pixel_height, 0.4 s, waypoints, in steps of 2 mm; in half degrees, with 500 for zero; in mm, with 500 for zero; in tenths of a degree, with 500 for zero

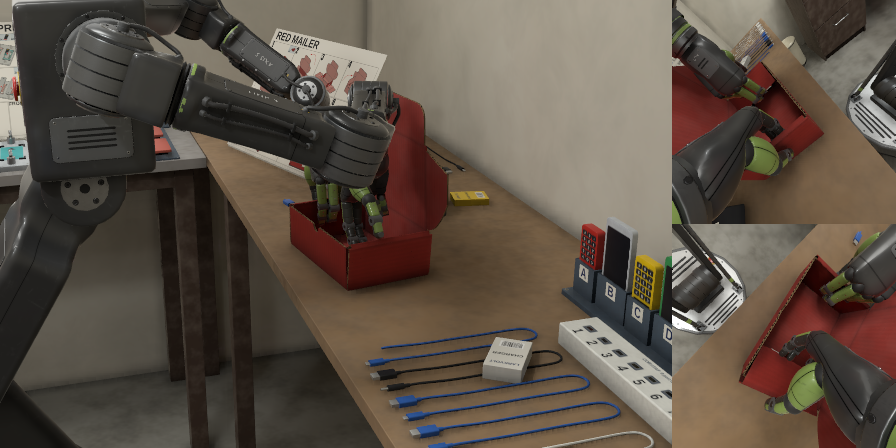R 48 599 1540, 22 83 -52, -30 56 77, 69, tips 15 1 124, 24 84 126, 6 86 125, -10 40 66, -21 39 59. L -29 628 1723, 1 100 0, -32 0 95, 3, tips 16 -40 122, 21 -59 124, 5 -57 122, -10 -43 56, -22 -42 51. Base. Camera 1471, 0 35 94, 100 1 0

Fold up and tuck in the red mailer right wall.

R371232441488498496469t503551490i497473495m499474494r500500497l501500497 L321217419500500501497t504466479i500518493m500514493r500500500l500500501 B500500500
